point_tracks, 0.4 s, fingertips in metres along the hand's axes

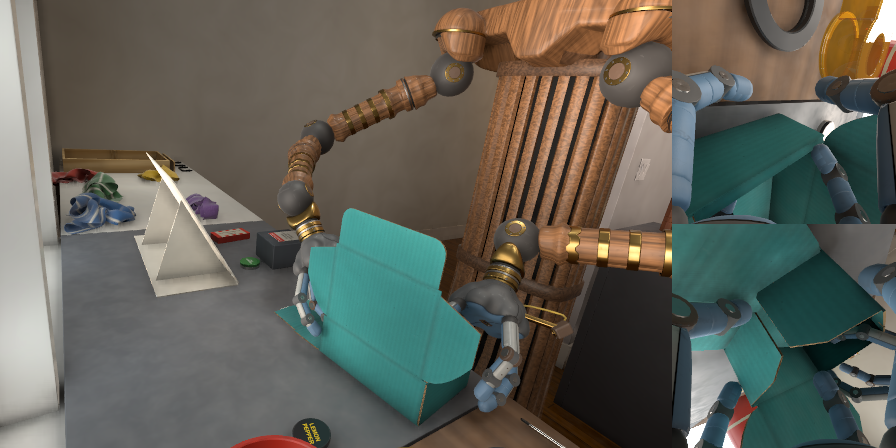R 22 187 793, 40 87 -28, 55 -48 -68, 94, tips 0 -54 180, 96 2 179, 0 60 179, -83 -1 179. L 197 252 609, -49 79 -37, 32 -23 -92, 86, tips 0 53 179, 53 0 179, 0 -53 178, -55 1 179. Base. Camera 1323, 11 -95 -29
0: (322.7, 261.4, 0.828)
1: (330.7, 322.1, 0.832)
2: (362.2, 304.5, 0.754)
3 thumb: (0.000, -0.054, 0.180)
4 index: (0.096, 0.002, 0.179)
5 middle: (0.000, 0.060, 0.179)
6 ring: (-0.083, -0.001, 0.179)
10: (486.0, 315.8, 0.654)
11: (482.1, 387.7, 0.560)
12: (440.4, 377.6, 0.658)
13 thumb: (0.000, 0.053, 0.179)
14 index: (0.053, 0.000, 0.179)
15 middle: (0.000, -0.053, 0.178)
16 ring: (-0.055, 0.001, 0.179)
base: (0.000, 0.000, 0.000)

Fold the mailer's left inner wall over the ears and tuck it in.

0: (322.7, 262.9, 0.827)
1: (330.6, 323.7, 0.832)
2: (362.6, 305.7, 0.753)
3 thumb: (0.000, -0.056, 0.177)
4 index: (0.095, 0.003, 0.177)
10: (485.5, 319.6, 0.653)
11: (482.3, 393.2, 0.561)
12: (442.2, 382.8, 0.657)
15 middle: (0.006, -0.051, 0.178)
16 ring: (-0.039, -0.010, 0.175)
